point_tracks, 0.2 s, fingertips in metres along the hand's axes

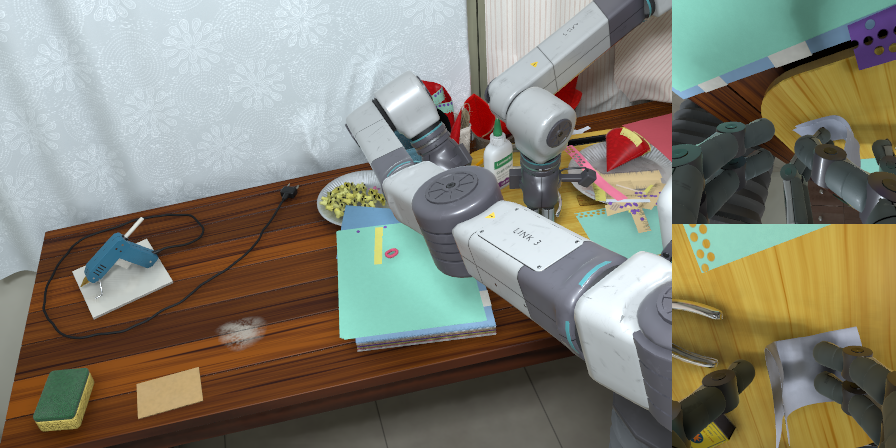R 335 4 1305, 16 65 74, -9 76 -64, 40, tips 0 -29 146, 12 28 147, -12 28 146. L 240 -3 1267, 56 81 17, 51 -50 71, 13, tips 0 16 146, 12 -15 146, -12 -15 146. Camera 917, -14 -77 -62
0: (538.7, 175.4, 1.216)
1: (535.3, 212.0, 1.324)
2: (537.9, 239.3, 1.286)
3 thumb: (0.000, -0.029, 0.146)
4 index: (0.012, 0.028, 0.147)
5 middle: (-0.012, 0.028, 0.146)
10: (443.9, 159.9, 1.247)
11: (487.8, 216.1, 1.278)
12: (480.1, 226.3, 1.255)
13 thumb: (0.000, 0.016, 0.146)
14 index: (0.012, -0.015, 0.146)
15 middle: (-0.012, -0.015, 0.146)

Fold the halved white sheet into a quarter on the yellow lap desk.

0: (538.7, 173.8, 1.213)
1: (535.1, 210.3, 1.322)
2: (538.0, 238.5, 1.283)
3 thumb: (0.000, -0.030, 0.146)
4 index: (0.012, 0.029, 0.147)
5 middle: (-0.012, 0.029, 0.146)
10: (444.0, 159.9, 1.247)
11: (488.0, 216.0, 1.278)
12: (480.2, 226.4, 1.254)
13 thumb: (0.000, 0.016, 0.145)
